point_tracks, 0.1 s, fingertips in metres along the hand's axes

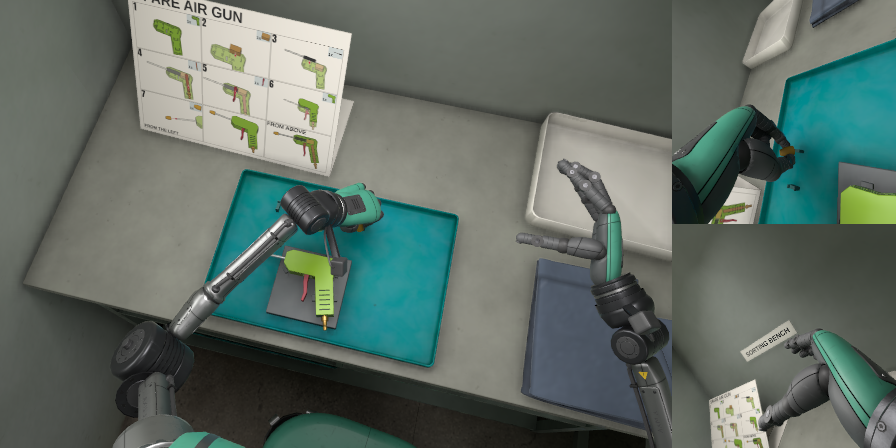R 299 -30 792, -82 -48 31, 49 -87 -7, 96, tips 15 -12 123, 21 106 124, 4 106 125, -13 107 122, -28 104 102. L 44 3 1079, -5 25 97, -92 36 -14, 0, tips 15 -37 124, 16 -60 125, 7 -45 62, -10 -43 56, -22 -42 51. Camera 1087, 0 -37 -93
0: (627.4, 243.9, 0.755)
1: (523.9, 237.7, 0.796)
2: (565.6, 166.5, 0.788)
3 thumb: (0.015, -0.012, 0.123)
4 index: (0.021, 0.106, 0.124)
5 middle: (0.004, 0.106, 0.125)
6 ring: (-0.013, 0.107, 0.122)
7 little: (-0.028, 0.104, 0.102)
10: (363.6, 207.3, 0.963)
11: (352.9, 226.3, 1.077)
12: (362.6, 222.5, 1.080)
13 thumb: (0.015, -0.037, 0.124)
14 index: (0.016, -0.060, 0.125)
15 middle: (0.007, -0.045, 0.062)
16 ring: (-0.010, -0.043, 0.056)
17 little: (-0.022, -0.042, 0.051)

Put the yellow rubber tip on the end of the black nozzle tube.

0: (627.5, 244.0, 0.755)
1: (523.9, 237.8, 0.796)
2: (565.7, 166.6, 0.788)
10: (342.5, 202.1, 0.966)
11: (336.6, 228.5, 1.076)
12: (345.5, 223.8, 1.080)
13 thumb: (0.017, -0.049, 0.120)
14 index: (0.018, -0.048, 0.121)
15 middle: (0.007, -0.044, 0.063)
17 little: (-0.021, -0.042, 0.051)
